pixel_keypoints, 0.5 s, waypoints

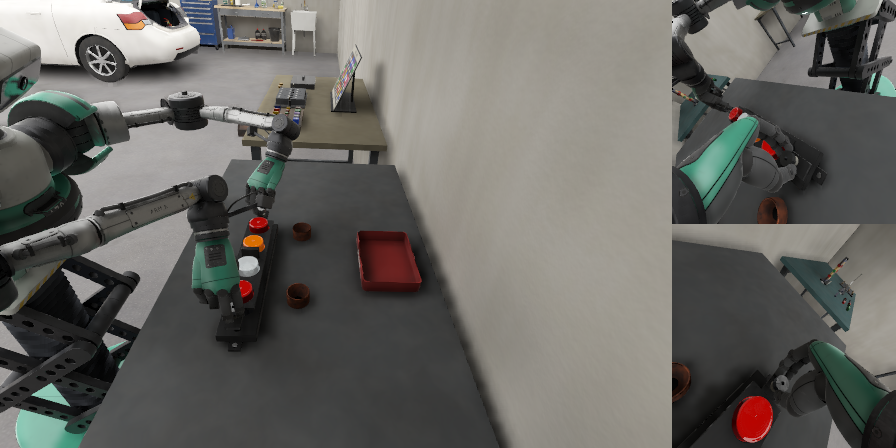R -194 157 641, -3 81 59, 30 57 -76, 17, tips 12 30 124, 23 62 125, 5 62 124, -10 43 56, -22 42 51. L -202 -46 919, -5 81 59, 48 -49 73, 17, tips 16 -31 124, 24 -63 126, 6 -63 126, -10 -43 56, -22 -42 51. Base. Camera 596, 5 -81 -58

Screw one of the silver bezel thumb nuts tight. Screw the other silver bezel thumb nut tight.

R388552498387616485408629510t502493499i500508500m500506500r500499502l500499502 L423414500424467505428480495t500508500i499493500m500493500r500501502l500501501 B500501500
